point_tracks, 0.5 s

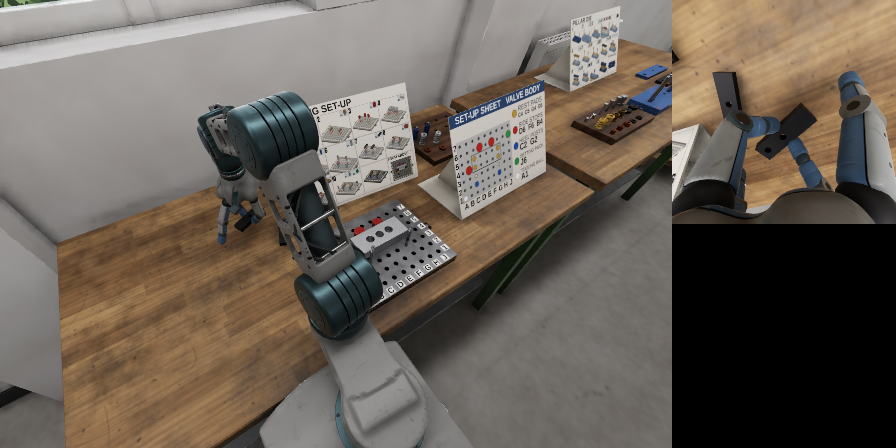R -242 -24 853, 1 61 79, -82 -45 36, 22, tips 0 -20 157, 99 0 156, 0 20 157, -99 0 156. Base. Head -31 49. Camera 1545, 0 -66 -75
0: (236.7, 183.5, 0.758)
1: (253.4, 217.7, 0.846)
2: (242.6, 211.0, 0.861)
3: (0.000, -0.020, 0.157)
4: (0.099, 0.000, 0.156)
5: (0.000, 0.020, 0.157)
6: (-0.099, 0.000, 0.156)
base: (0.000, 0.000, 0.000)
head: (-0.545, 0.848)

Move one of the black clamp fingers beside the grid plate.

0: (260.3, 209.5, 0.700)
1: (273.4, 243.4, 0.787)
2: (264.1, 240.1, 0.794)
3: (0.000, -0.006, 0.149)
4: (0.097, 0.000, 0.156)
5: (0.000, -0.002, 0.144)
6: (-0.097, 0.000, 0.156)
head: (-0.543, 0.847)
